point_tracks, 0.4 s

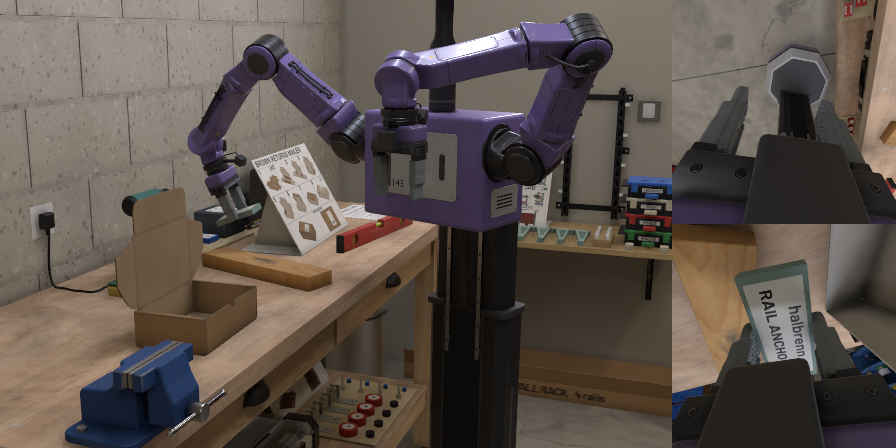R -268 -32 2325, 39 90 20, 33 -34 88, 54. L 116 -61 1576, 1 98 21, -74 -14 66, 70. Base. Camera 1487, 0 -98 -22
0: (218.1, 171.4, 2.301)
1: (230.7, 216.0, 2.293)
2: (242.3, 207.0, 2.358)
10: (398.3, 125.0, 1.551)
11: (379.0, 187.4, 1.606)
12: (417.3, 192.9, 1.546)
base: (0.000, 0.000, 0.000)

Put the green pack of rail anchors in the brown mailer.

0: (232.2, 175.7, 2.168)
1: (251.4, 220.3, 2.159)
2: (255.5, 214.6, 2.221)
10: (398.5, 125.0, 1.551)
11: (379.1, 187.4, 1.606)
12: (417.4, 192.9, 1.547)
